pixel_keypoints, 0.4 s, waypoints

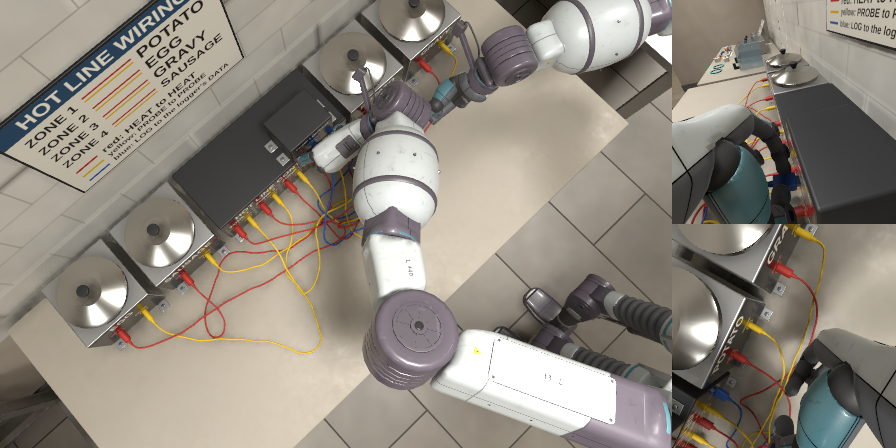R 173 -222 1147, -74 57 36, 30 -21 93, 14, tips 24 34 133, 26 83 135, 9 54 93. L -36 -160 1160, -29 -8 95, 68 -72 15, 2, tips 23 -42 132, 34 -73 136, 9 -56 78. Base. Camera 1260, -2 -17 -98

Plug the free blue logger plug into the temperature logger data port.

R622293501577347504578347498t500500500i500500500m500500500 L497380502483382501478390502t507482492i497518489m500500500 B500500500
